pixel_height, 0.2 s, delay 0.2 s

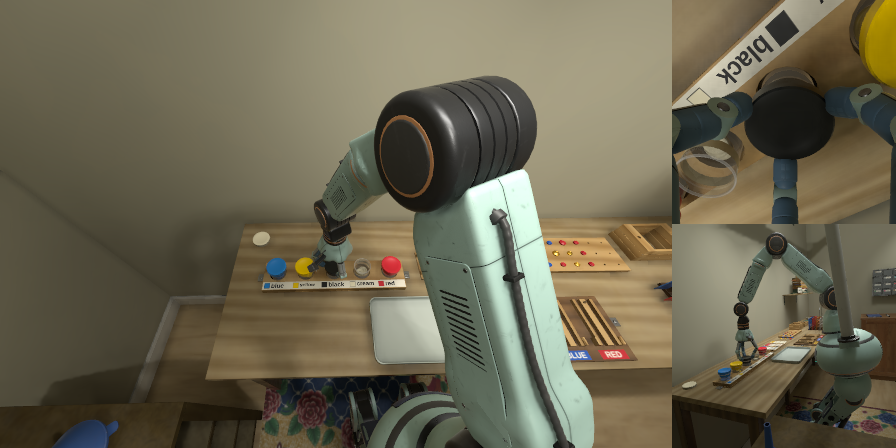R -3 670 367, 0 100 0, -37 0 93, 51, tips 0 -30 146, 32 19 146, -28 18 146. Base. Camera 734, 0 79 62, 100 0 0

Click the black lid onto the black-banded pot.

R334267047500500500485t500530486i461477477m538478477 B500500500
